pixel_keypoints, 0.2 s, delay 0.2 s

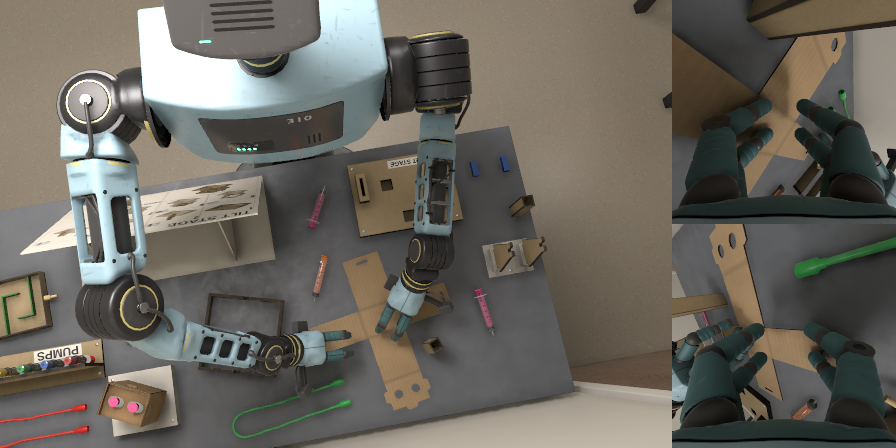R 0 252 1257, 61 10 79, -79 22 58, 40, tips 19 -28 131, 19 28 131, -19 37 132, -19 -28 131. L 114 211 1277, -29 72 63, -34 54 -77, 25, tips 19 21 131, 19 -20 131, -19 -20 131, -19 21 131. Base. Camera 2101, 0 -21 -98

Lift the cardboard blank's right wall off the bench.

R454677510505677506480678510t500500500i500500500m500493500r500500500 L574594502550661500556637504t500501500i500494502m500492502r500500500 B500500500
